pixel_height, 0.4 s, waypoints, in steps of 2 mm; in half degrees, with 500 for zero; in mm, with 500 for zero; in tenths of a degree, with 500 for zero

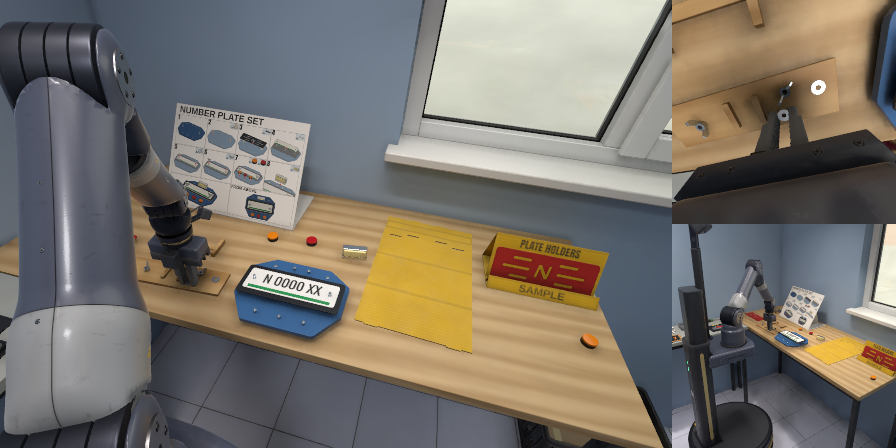R -309 603 565, 0 100 1, 99 0 -17, 16. Base. Camera 1426, 3 60 80, 100 -5 0

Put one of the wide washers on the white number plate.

R200268430500528501484
